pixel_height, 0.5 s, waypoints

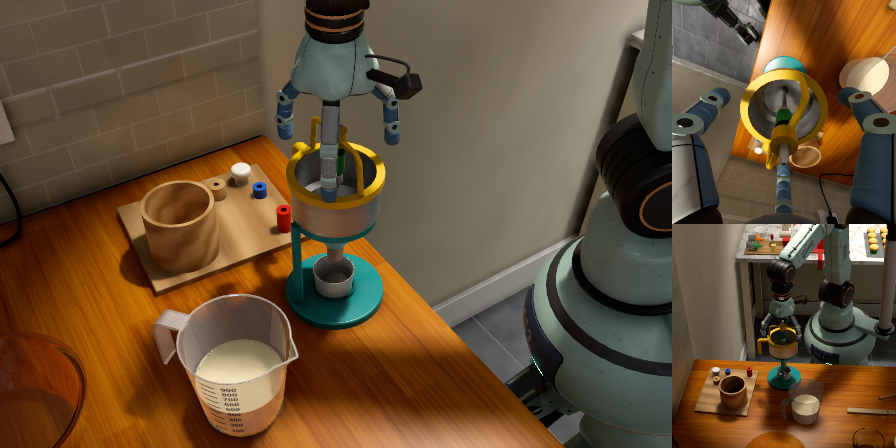R 1 471 645, 1 100 0, -91 1 -42, 130, tips 0 -73 147, 64 36 147, -63 36 147. Base. Camera 713, 0 67 74, 100 0 0

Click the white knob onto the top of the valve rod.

R335137259500500500498t500501500i499499500m501500500
